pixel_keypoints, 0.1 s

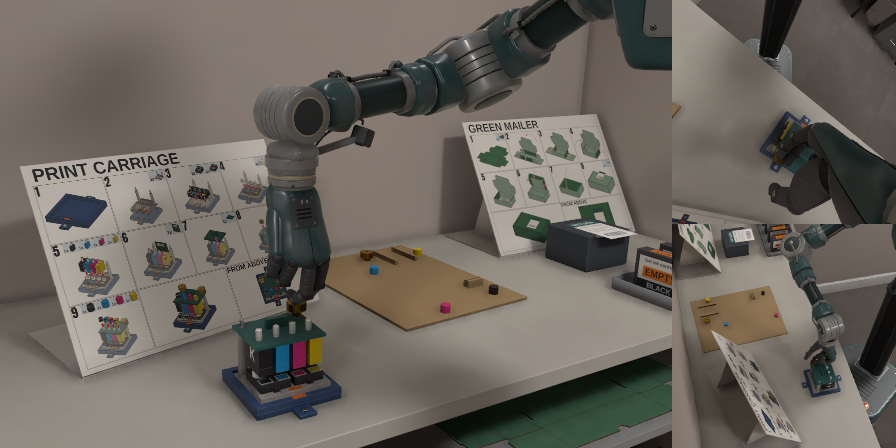R -58 70 926, -30 63 72, 38 77 -52, 31, tips 15 24 124, 24 70 125, 6 70 125, -10 40 66, -21 39 60. Base. Camera 445, 1 -97 -26

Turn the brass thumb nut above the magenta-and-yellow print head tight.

R496486522439558488463600502t500500500i500500500m500501500r500500500l500500500 B500500500
